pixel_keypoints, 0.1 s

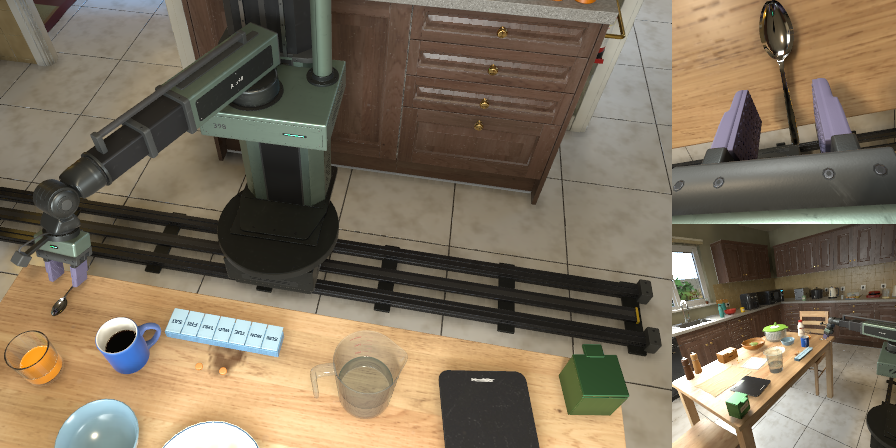R -578 110 1224, -10 88 47, -97 -20 17, 46. Base. Camera 1068, -1 -63 -78

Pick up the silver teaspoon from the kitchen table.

R231513517
